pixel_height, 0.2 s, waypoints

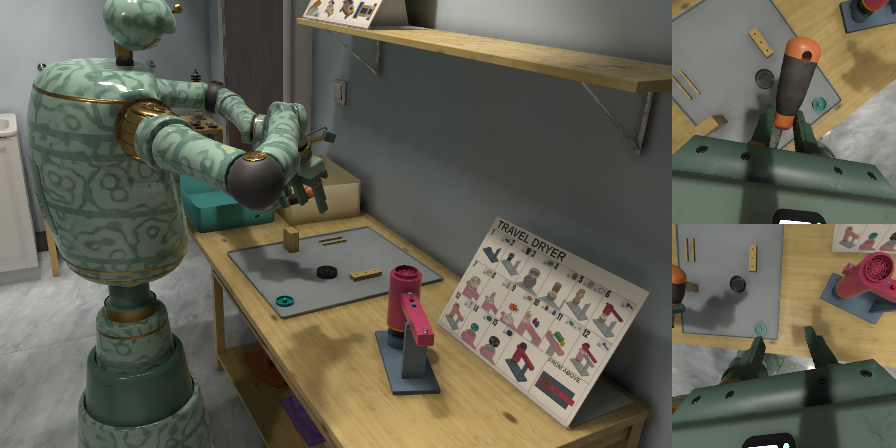R -38 475 1287, 26 93 25, 69 0 -72, 56. L -111 563 1535, 43 89 -17, -36 -1 -93, 26. Base. Camera 792, 1 38 93, 100 -3 0

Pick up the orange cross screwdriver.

R308194331505481496500 L284192256497518493474 B500500500
